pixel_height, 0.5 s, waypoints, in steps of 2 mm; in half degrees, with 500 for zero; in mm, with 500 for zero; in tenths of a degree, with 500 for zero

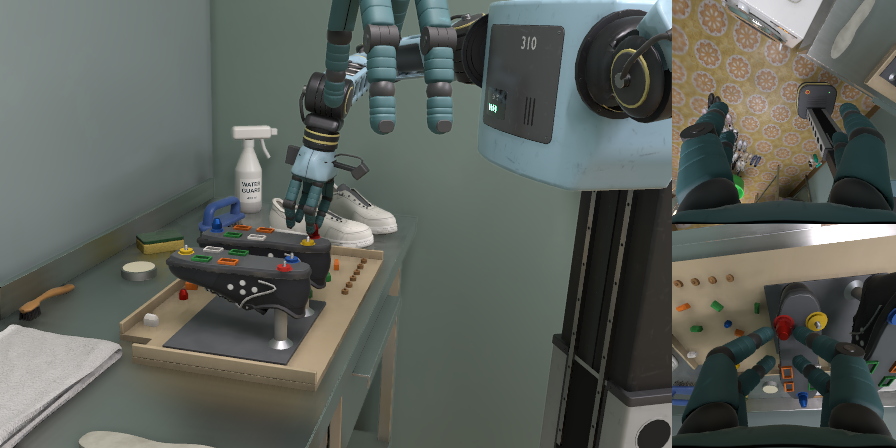R -43 332 1136, -16 99 6, -32 0 -95, 20, tips 18 -18 131, 19 18 131, -19 17 131, -19 -18 131. L 33 51 485, 0 100 0, -23 0 97, 112, tips 19 66 131, 19 -66 131, -19 -66 131, -19 66 131. Base. Camera 1413, 1 28 96, 100 -3 0

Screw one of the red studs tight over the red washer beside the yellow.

R306223541499358500499t500500500i500500500m500500500r500500500 L379099681 B500500500
